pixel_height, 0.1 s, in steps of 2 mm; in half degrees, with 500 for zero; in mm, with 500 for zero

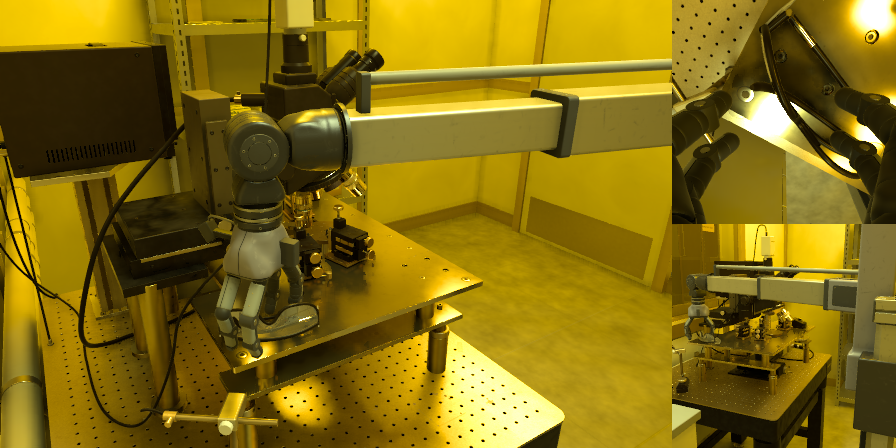R -102 385 582, -3 100 2, 42 0 91, 74, tips 18 -45 147, 18 45 147, -18 45 147, -18 -45 147. Camera 1406, 0 38 92, 100 1 0

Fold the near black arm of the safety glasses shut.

R263326509t500500500i500500500m500500500r500500500
